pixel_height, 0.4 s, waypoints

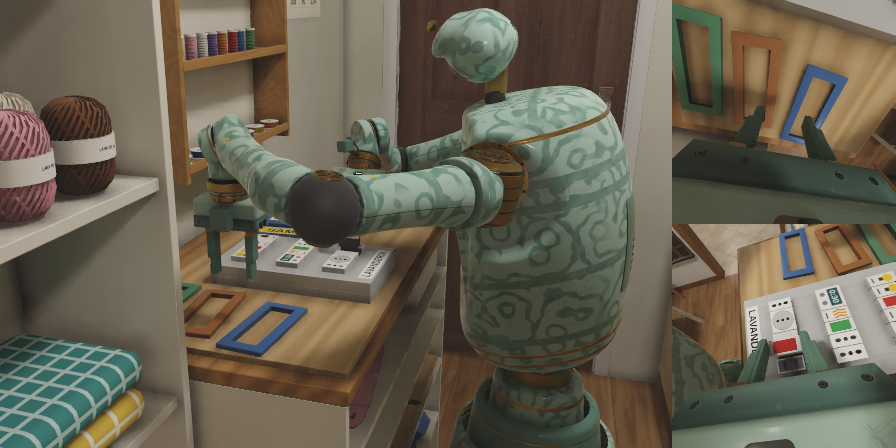R 25 424 1286, -21 71 -68, -95 1 31, 43. L -170 425 1074, 0 100 0, 95 0 -30, 53. Base. Camera 532, 0 31 95, 100 0 0

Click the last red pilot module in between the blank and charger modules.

R349232096500500500490 L233267107 B500500500
